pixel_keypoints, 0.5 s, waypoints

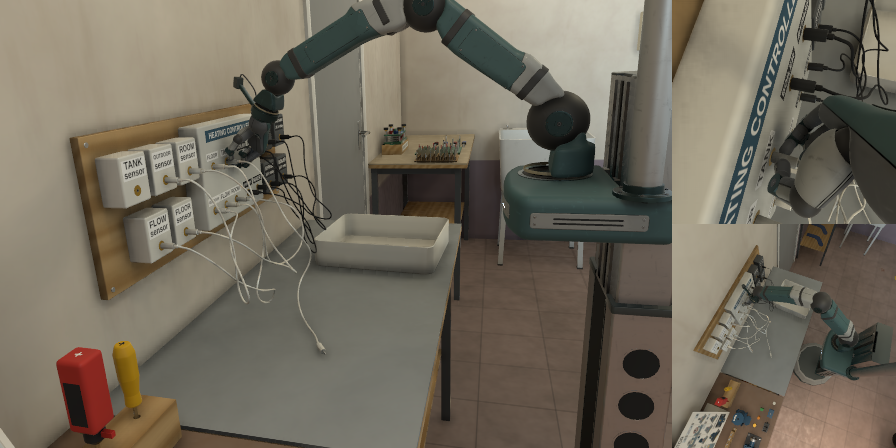R -255 -143 1278, -70 70 -14, 26 44 86, 0, tips 16 36 106, 18 57 109, 6 45 62. Base. Camera 566, -5 -96 -28

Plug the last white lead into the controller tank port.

R434351500396396497401406502t500495500i500504500m500500501 B500500500
